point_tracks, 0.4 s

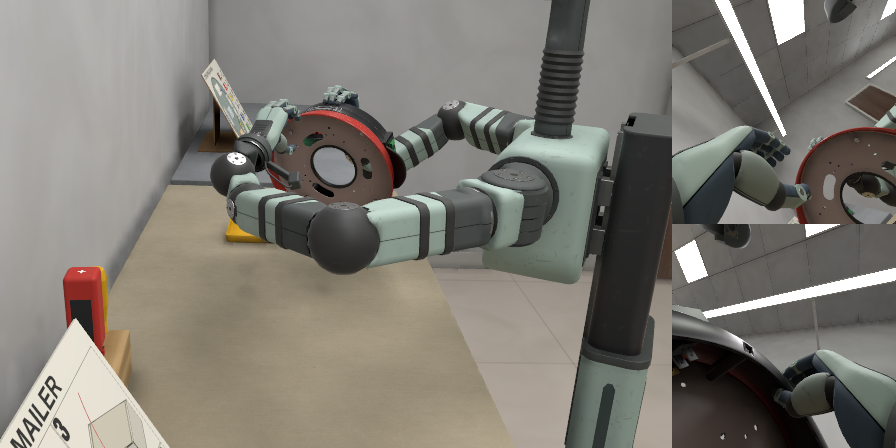R 0 -223 1428, -42 18 -89, 9 -97 -24, 0, tips 12 40 101, 18 50 104, 4 51 104, -10 50 101. L -78 -162 1307, 35 5 94, -10 99 -2, 43, tips 13 -13 104, 18 -68 105, 4 -70 105, -10 -70 102. Base. Camera 611, 5 -94 -33
0: (359.1, 105.5, 1.535)
1: (334.6, 113.1, 1.431)
2: (335.6, 102.7, 1.426)
3: (0.012, 0.040, 0.101)
4: (0.018, 0.050, 0.104)
5: (0.004, 0.051, 0.104)
6: (-0.010, 0.050, 0.101)
10: (261.6, 119.2, 1.194)
11: (289.4, 149.4, 1.306)
12: (293.2, 114.0, 1.307)
13: (0.013, -0.013, 0.104)
14: (0.018, -0.068, 0.105)
15: (0.004, -0.070, 0.105)
16: (-0.010, -0.070, 0.102)
base: (0.000, 0.000, 0.000)

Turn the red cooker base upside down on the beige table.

0: (359.2, 104.9, 1.535)
1: (334.7, 112.6, 1.430)
2: (335.7, 102.3, 1.426)
3: (0.015, 0.057, 0.092)
4: (0.017, 0.036, 0.098)
5: (0.003, 0.048, 0.102)
6: (-0.010, 0.046, 0.099)
10: (271.3, 127.5, 1.225)
11: (303.4, 139.2, 1.339)
12: (301.9, 101.2, 1.324)
13: (0.013, -0.009, 0.104)
14: (0.018, -0.070, 0.105)
